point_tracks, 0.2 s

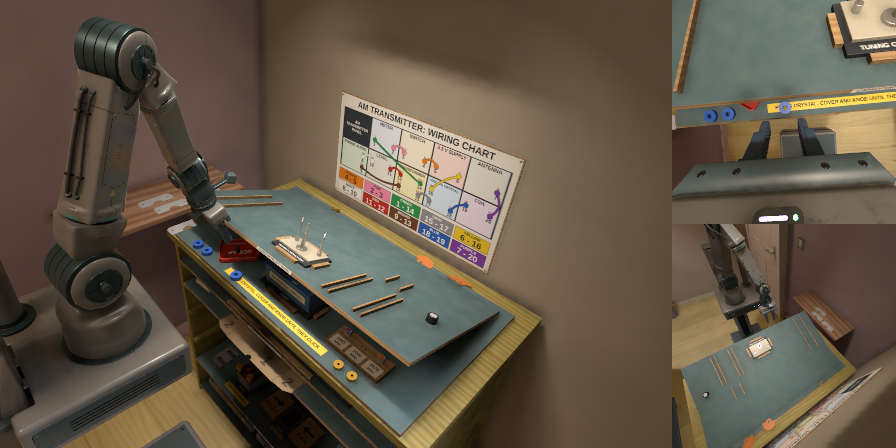R -302 28 1190, 18 66 73, 69 44 -57, 37. Base. Camera 1700, 7 -83 -56
0: (204.0, 202.2, 1.102)
1: (216.1, 228.6, 1.206)
2: (227.7, 238.2, 1.174)
base: (0.000, 0.000, 0.000)

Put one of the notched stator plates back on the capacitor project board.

0: (202.8, 186.6, 1.078)
1: (215.1, 215.0, 1.182)
2: (227.0, 224.5, 1.149)
